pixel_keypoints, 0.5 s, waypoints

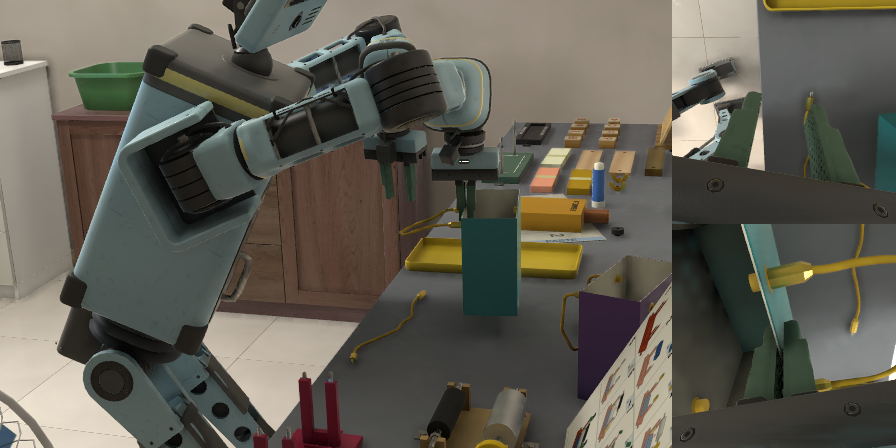R 225 -10 1774, 6 95 29, -98 0 21, 3. L 123 -59 1959, 13 91 40, 85 10 -52, 36. Base. Camera 714, -5 -95 -29

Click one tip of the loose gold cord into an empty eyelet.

R637302465643406469634409463 L556364500 B500500500
